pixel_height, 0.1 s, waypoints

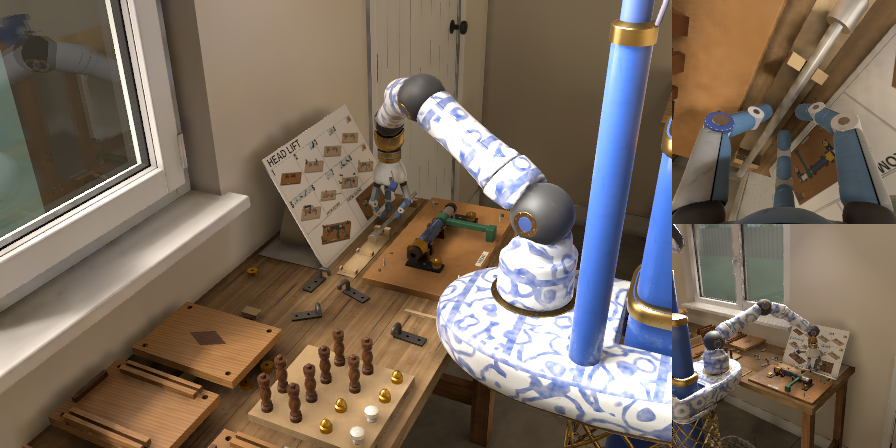R 101 850 1635, 0 100 1, -88 -1 47, 32, tips 0 -24 147, 20 12 147, -21 12 146. Base. Camera 893, -2 47 88, 100 5 0

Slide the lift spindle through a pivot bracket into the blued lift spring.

R389215030499499500500t500500500i500500500m499500500 B500500500
